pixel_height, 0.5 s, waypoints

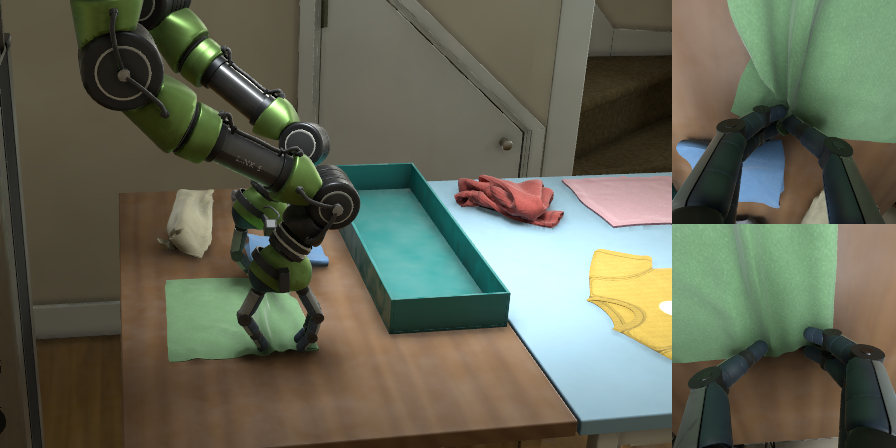R -54 771 1357, 2 100 0, 98 -2 19, 39, tips 0 -27 144, 12 29 146, -12 29 146. L -100 770 1577, 0 100 0, -98 0 -19, 0, tips 0 6 146, 12 -6 147, -12 -11 146. Base. Camera 788, 1 39 92, 100 -4 0

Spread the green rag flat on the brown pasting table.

R279341014500500498487t500506500i500493500m500493500 L259274015500500500500t500485493i500511495m500510496 B500500500
